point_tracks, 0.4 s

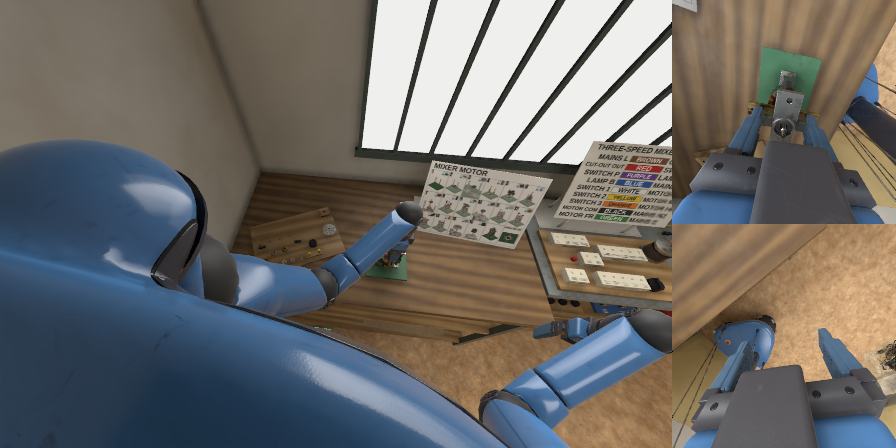R 592 318 650, 0 53 85, 87 42 -27, 94. L 201 91 870, -1 53 85, -11 85 -52, 59. Base. Head 30 58. Camera 921, 0 -53 -85
0: (599.9, 336.5, 0.549)
1: (535.2, 331.2, 0.666)
2: (582.8, 355.0, 0.635)
10: (399.3, 231.9, 0.768)
11: (391.7, 259.0, 0.849)
12: (391.4, 238.9, 0.891)
base: (0.000, 0.000, 0.000)
head: (0.523, 1.012)

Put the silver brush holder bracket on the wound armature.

0: (599.9, 336.6, 0.549)
1: (535.2, 331.2, 0.665)
2: (582.8, 355.0, 0.635)
10: (398.3, 234.2, 0.779)
11: (390.8, 259.4, 0.863)
12: (390.6, 241.9, 0.900)
